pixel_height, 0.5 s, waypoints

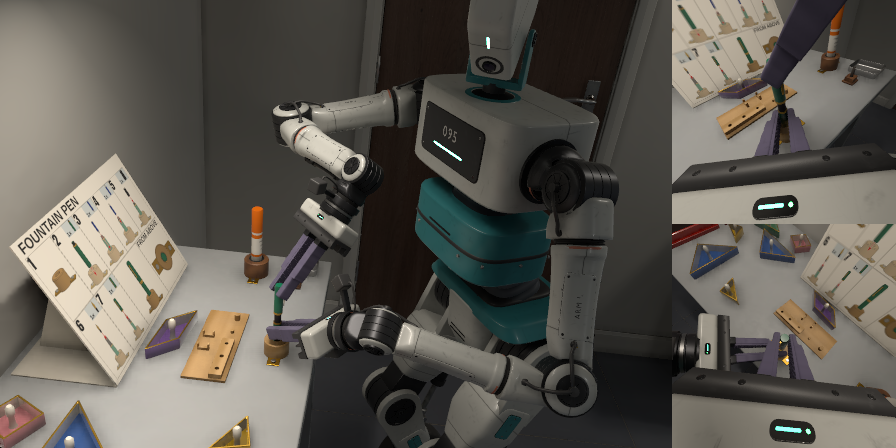R -54 638 976, -52 79 -33, -55 -1 84, 16. L -56 729 973, -67 47 58, 66 0 76, 15. Camera 782, 3 45 89, 100 -7 0

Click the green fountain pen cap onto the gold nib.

R280293131499500498484 L277329053499500500486
